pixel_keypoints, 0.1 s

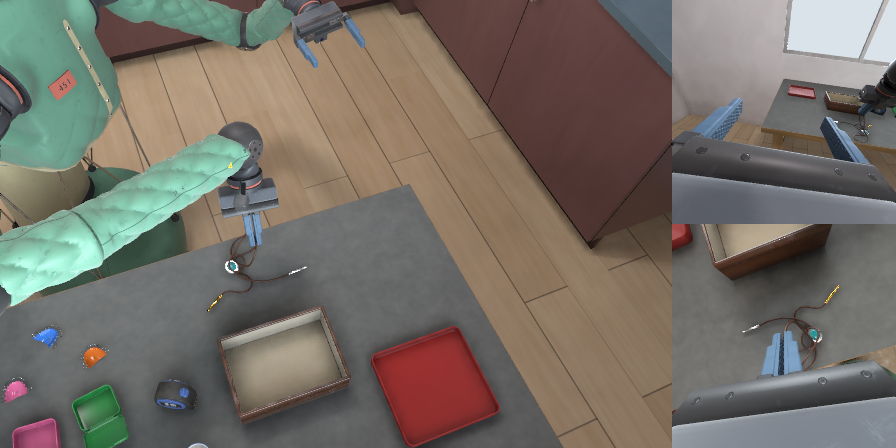R -166 30 1222, 7 85 53, -96 20 -20, 3. L 3 -391 1350, 48 79 -38, -88 44 -20, 110. Camera 1164, 7 -54 -84

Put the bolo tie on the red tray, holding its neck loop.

R409422463427500465413506463 L476189500
